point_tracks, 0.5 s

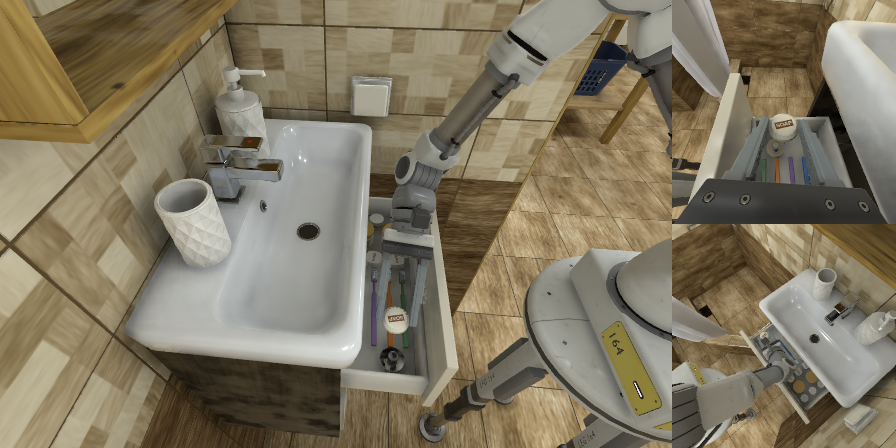R 99 150 549, -17 98 -11, -98 -16 15, 43. Camera 1455, 0 -68 -74
0: (406.5, 242.2, 0.562)
1: (414.8, 318.2, 0.544)
2: (376.4, 310.7, 0.553)

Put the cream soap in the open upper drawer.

0: (385.4, 279.3, 0.626)
1: (385.3, 348.5, 0.602)
2: (356.8, 340.4, 0.613)
